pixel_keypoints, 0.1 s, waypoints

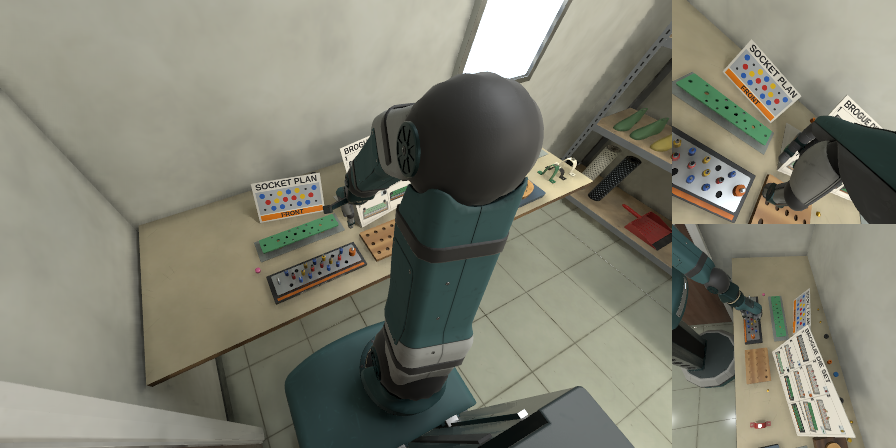R 34 -16 791, 10 71 70, -26 -66 70, 20, tips 15 22 124, 15 71 126, 6 43 74. Base. Head -23 52. Camera 1621, 0 -62 -79

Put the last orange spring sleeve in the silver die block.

R508439501513498497508481504t500499500i500500500m500500500 B524500505 E501500
